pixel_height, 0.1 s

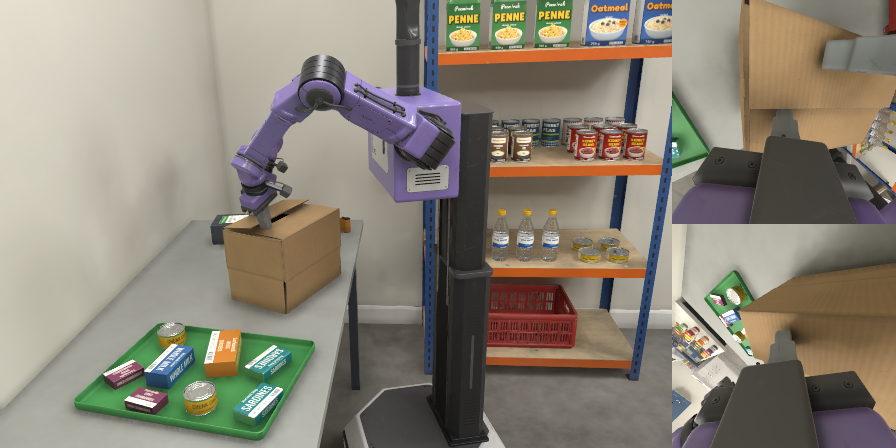R -261 532 1565, -21 86 -46, 49 50 72, 0. L -217 539 1479, 7 93 36, 54 -34 77, 0. Base. Camera 777, -2 35 94, 100 4 0

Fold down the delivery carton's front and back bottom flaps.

R249192299501500500500 L272213272500500499501 B500500500
